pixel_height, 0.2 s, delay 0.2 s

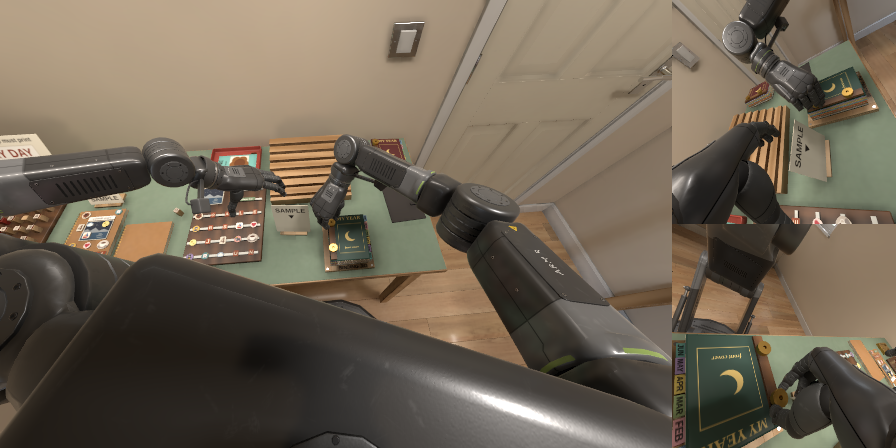R -14 590 320, 0 100 0, -63 0 -77, 9, tips 15 29 124, 16 63 125, 7 44 69, -10 40 62, -21 39 56. L -204 504 329, 1 100 0, -87 1 -49, 96, tips 15 23 116, 22 -117 117, 4 -117 119, -13 -118 115, -28 -113 96. Base. Head 17 62. Camera 668, 0 88 47, 100 0 0

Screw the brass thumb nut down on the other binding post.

R330221078501542500491t501511497i501490497m500500497r500501496l500500497 L258203164t500500500i500500500m500499499r500500500l500499499 B500500500
